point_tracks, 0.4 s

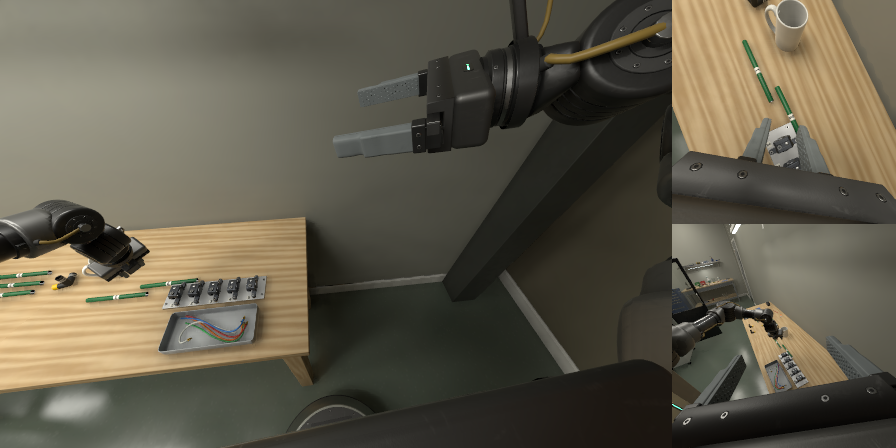R 27 -122 258, -92 0 40, 26 -75 61, 110. L -613 134 675, -41 43 81, 49 -64 59, 36. Base. Head -9 47. Camera 1630, 0 -69 -73
0: (480.8, 92.1, 0.210)
1: (344.9, 147.3, 0.218)
2: (367.9, 94.2, 0.297)
10: (116.5, 254.7, 0.578)
11: (140.9, 260.5, 0.691)
12: (121.9, 274.5, 0.658)
base: (0.000, 0.000, 0.000)
head: (-0.160, 0.814)

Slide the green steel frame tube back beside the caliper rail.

0: (481.3, 92.6, 0.210)
1: (345.5, 147.9, 0.218)
2: (368.1, 94.6, 0.297)
10: (122.4, 232.0, 0.626)
11: (135.6, 247.8, 0.723)
12: (124.7, 262.4, 0.685)
